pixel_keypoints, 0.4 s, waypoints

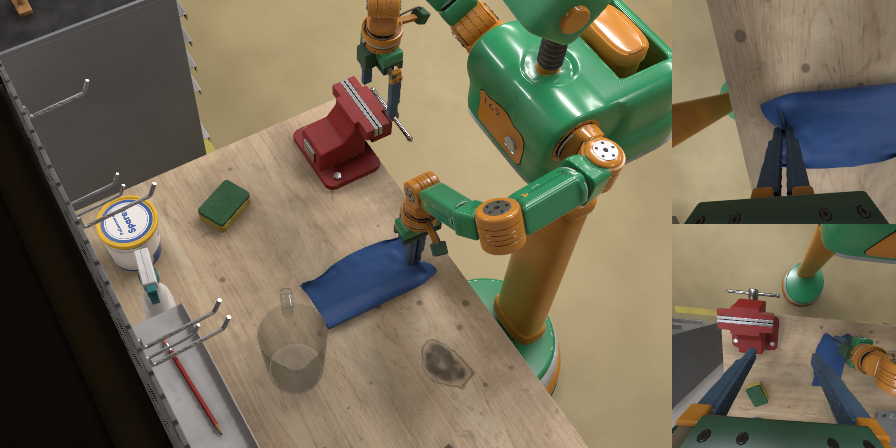R 79 -237 1731, 1 54 84, 49 73 -47, 80. L 150 65 1845, -1 54 84, -88 39 -26, 4. Camera 1602, 0 -54 -84

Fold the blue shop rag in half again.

R543237500527278500555333500 L580500499570553499578547499
